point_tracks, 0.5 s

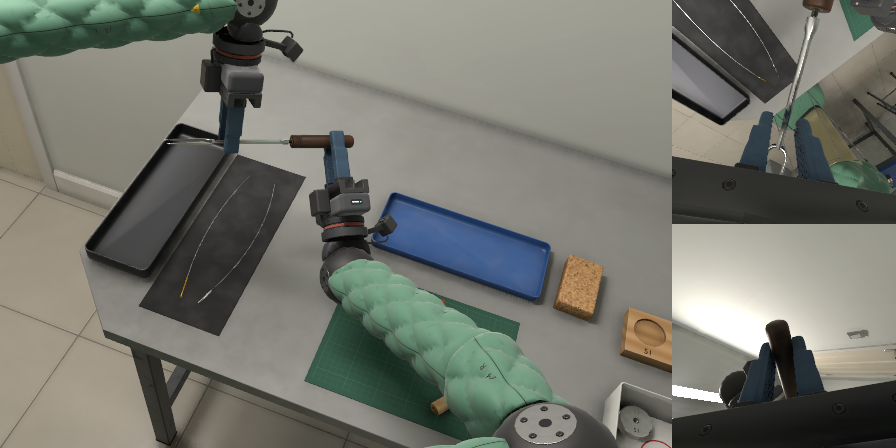R -4 -126 1088, -12 -98 15, -37 18 91, 18. L -154 -121 1022, -17 84 51, 35 53 -77, 24. Camera 1018, 9 -62 -78
0: (341.8, 217.5, 1.070)
1: (337.3, 136.9, 1.071)
2: (328.1, 144.1, 1.106)
10: (236.3, 58.1, 0.961)
11: (231.4, 145.3, 1.005)
12: (224.2, 131.8, 1.039)

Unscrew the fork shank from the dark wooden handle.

0: (341.8, 217.5, 1.070)
1: (335.1, 138.6, 1.079)
2: (330.3, 142.4, 1.097)
10: (251.5, 129.1, 0.909)
11: (229.3, 155.2, 1.020)
12: (227.6, 124.7, 1.020)
